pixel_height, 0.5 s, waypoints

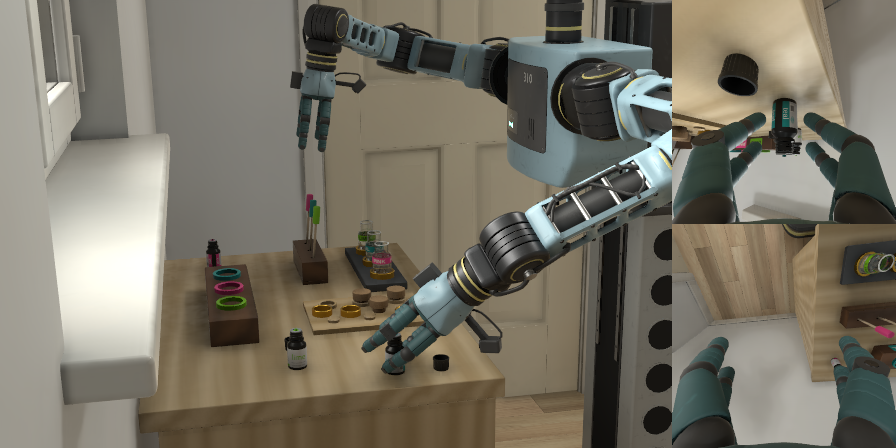R -59 320 1816, -17 99 -1, 7 0 -100, 112, tips 19 -66 131, 19 66 131, -19 66 131, -19 -66 131. L 56 485 1160, -69 67 28, -37 0 -93, 38, tips 19 28 132, 19 -26 131, -19 -33 131, -19 33 131. Base. Camera 522, -1 26 96, 100 3 0

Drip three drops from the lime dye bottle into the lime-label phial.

R310137202500500500500 L400313082500474500505t500501500i500497500m500504500r500496500 B500500500
